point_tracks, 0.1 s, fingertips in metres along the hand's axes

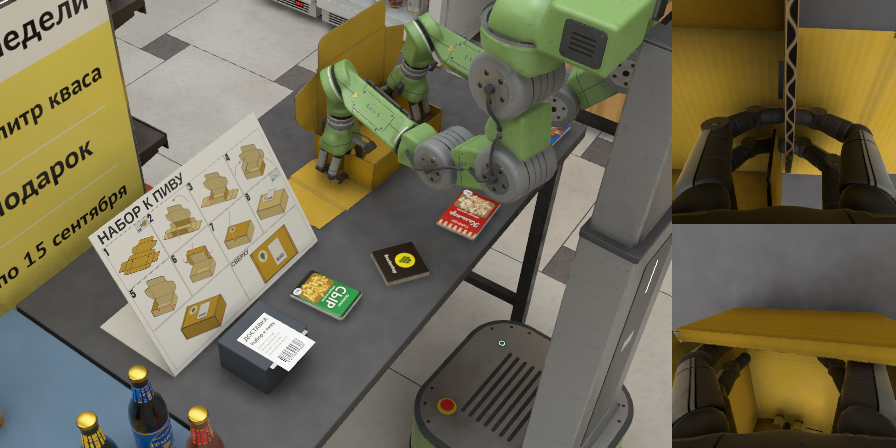R 145 -248 2064, -17 59 79, 75 60 -29, 92, tips 19 -60 148, 18 48 149, -18 50 149, -18 -51 148. L 10 -109 1972, -1 71 71, -65 54 -54, 0, tips 19 8 127, 18 -5 127, -18 -15 127, -18 0 127. Base. Camera 1298, 0 -71 -70
0: (409.2, 79.5, 1.970)
1: (379.1, 103.2, 2.081)
2: (415.8, 130.2, 2.048)
3 thumb: (0.019, -0.060, 0.148)
4 index: (0.018, 0.048, 0.149)
5 middle: (-0.018, 0.050, 0.149)
6 ring: (-0.018, -0.051, 0.148)
10: (339.9, 132.2, 1.887)
11: (336.5, 176.5, 1.967)
12: (342.3, 172.0, 1.977)
13 thumb: (0.019, 0.008, 0.127)
14 index: (0.018, -0.005, 0.127)
15 middle: (-0.018, -0.015, 0.127)
16 ring: (-0.018, 0.000, 0.127)
base: (0.000, 0.000, 0.000)

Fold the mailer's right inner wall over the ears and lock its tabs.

0: (416.0, 77.1, 1.952)
1: (380.3, 93.8, 2.060)
2: (413.9, 125.2, 2.042)
3 thumb: (0.019, -0.051, 0.147)
4 index: (0.018, 0.052, 0.147)
5 middle: (-0.018, 0.053, 0.146)
6 ring: (-0.018, -0.050, 0.147)
10: (340.3, 139.0, 1.895)
11: (337.1, 183.3, 1.973)
12: (342.9, 178.8, 1.984)
13 thumb: (0.019, 0.005, 0.127)
14 index: (0.018, 0.005, 0.125)
15 middle: (-0.018, -0.009, 0.126)
16 ring: (-0.018, -0.005, 0.124)
